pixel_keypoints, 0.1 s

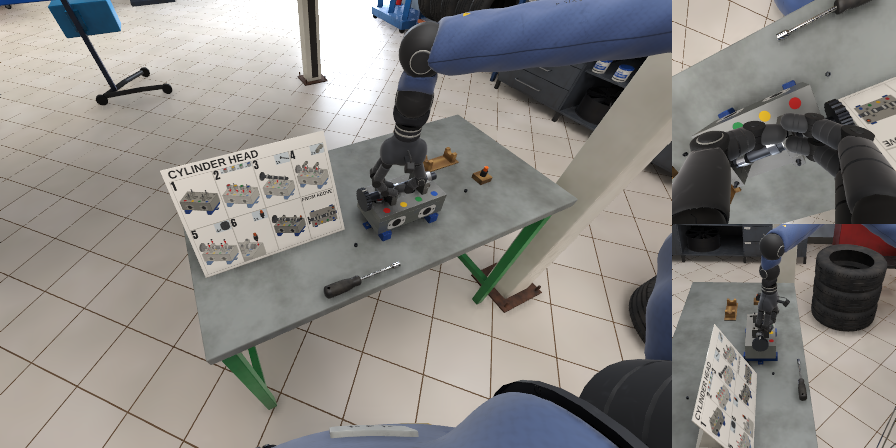R 162 -89 820, 0 65 76, -100 -3 3, 0, tips 0 -9 157, 15 5 159, -15 13 161. Base. Head -12 49. Camera 1539, 0 -65 -76

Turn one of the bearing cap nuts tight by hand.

R564397501561453496552448505t500511493i500491495m500487493 B500500500
